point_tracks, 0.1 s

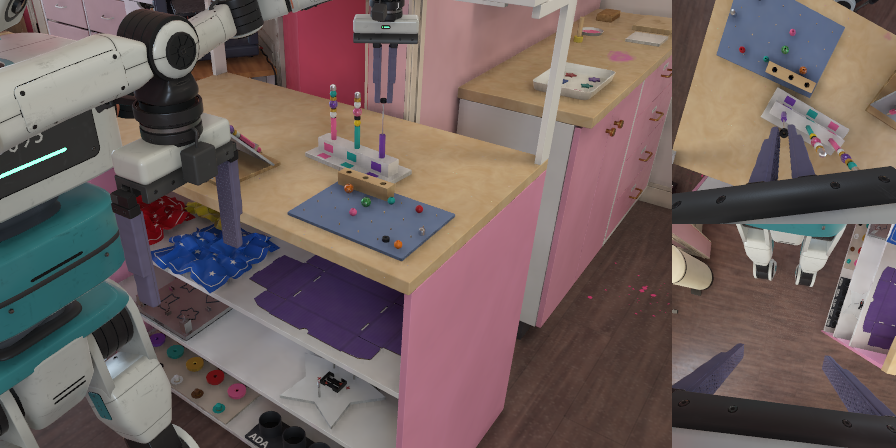R -169 46 749, 1 85 52, 55 -44 71, 128. L 102 -273 1350, 1 85 53, -100 -4 8, 14. Base. Camera 665, -1 -85 -52
0: (177.8, 171.6, 0.686)
1: (144.6, 295.0, 0.696)
2: (233.6, 233.7, 0.801)
10: (384.6, 38.7, 1.286)
11: (374.7, 94.9, 1.351)
12: (390.7, 95.3, 1.348)
base: (0.000, 0.000, 0.000)

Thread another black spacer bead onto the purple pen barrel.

0: (177.8, 171.7, 0.686)
1: (144.6, 295.0, 0.696)
2: (233.6, 233.8, 0.801)
10: (384.1, 49.4, 1.298)
11: (375.4, 104.7, 1.363)
12: (389.5, 105.1, 1.360)
